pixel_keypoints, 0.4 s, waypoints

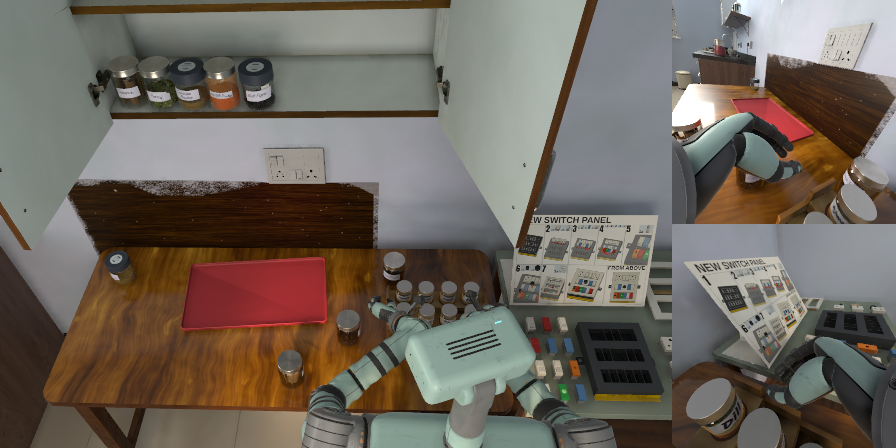R 459 244 1699, -6 -8 100, 100 1 6, 15, tips 13 25 104, 18 53 105, 3 53 106. L 139 221 1659, 15 -21 96, 98 13 -13, 15, tips 13 -25 105, 17 -53 105, 4 -53 105. Base. Camera 2267, -4 -69 -73

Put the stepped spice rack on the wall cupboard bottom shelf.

R667636500t500500500m500500500 L547633536556619535547619535t500499500i500500500m500500500 B500500500
